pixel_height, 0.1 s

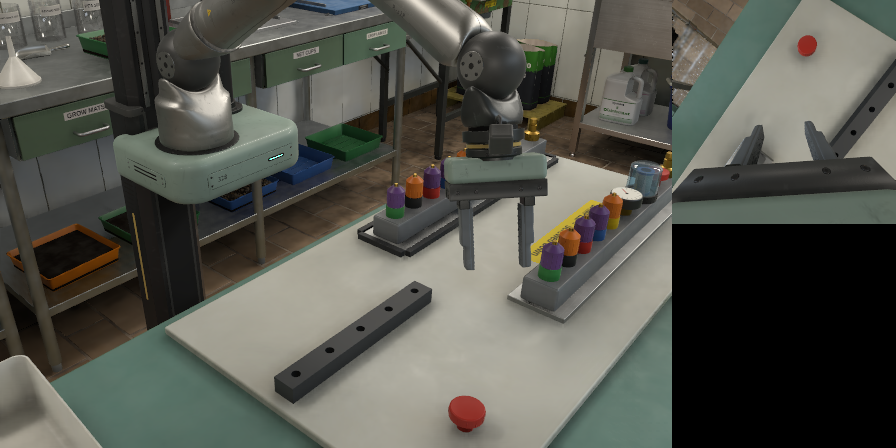R 191 413 673, 6 94 -34, -100 8 2, 55. Camera 542, 0 48 88, 100 0 0

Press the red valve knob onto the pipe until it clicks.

R489283124495489503500
